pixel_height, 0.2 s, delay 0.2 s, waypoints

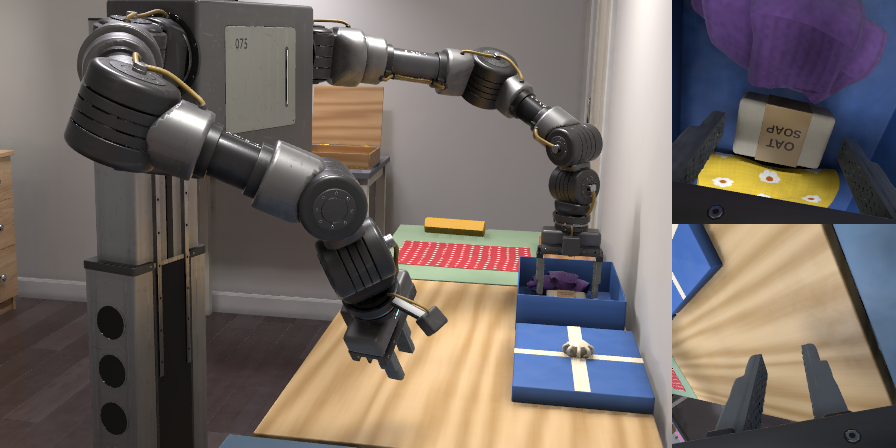R 87 404 1118, 30 77 57, -36 64 -68, 30. L 462 485 1750, 0 100 0, 98 0 -21, 93. Base. Camera 523, 0 20 98, 100 -1 0

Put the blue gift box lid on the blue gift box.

R398356120500500500500 L568250115500500500497 B500500500
